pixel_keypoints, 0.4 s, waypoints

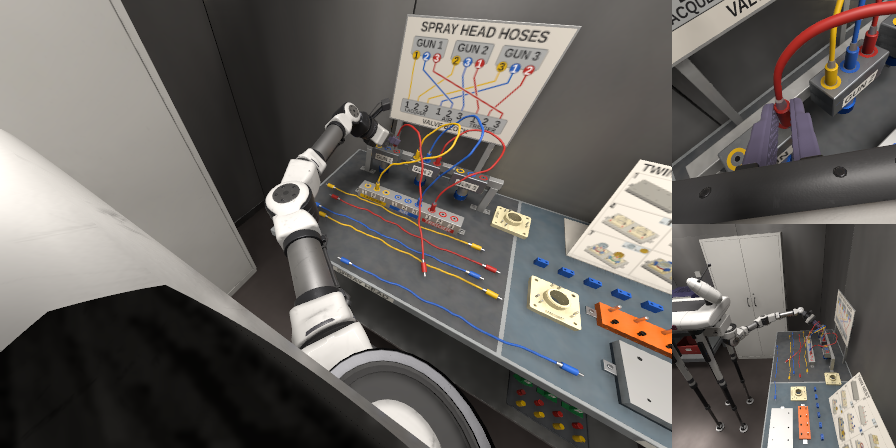R 205 -294 786, 79 6 61, 42 68 -61, 13. Base. Camera 593, 0 -67 -75

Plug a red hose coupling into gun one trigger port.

R538357509559371504563375514 B500500500
